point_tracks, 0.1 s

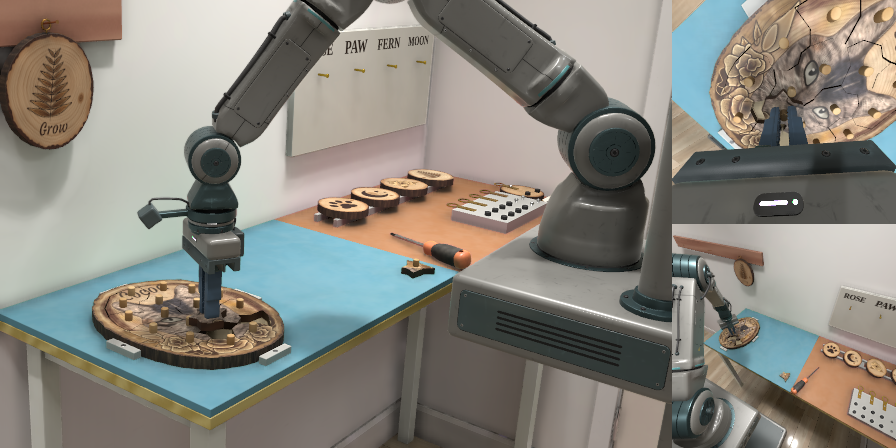R -182 119 1257, -6 95 31, -47 -30 83, 9. Base. Camera 1331, 6 -95 -30
0: (209.6, 226.9, 1.220)
1: (211.8, 310.0, 1.245)
2: (204.7, 302.2, 1.269)
base: (0.000, 0.000, 0.000)

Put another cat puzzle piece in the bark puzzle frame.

0: (211.8, 227.8, 1.217)
1: (212.7, 309.8, 1.246)
2: (207.9, 304.5, 1.263)
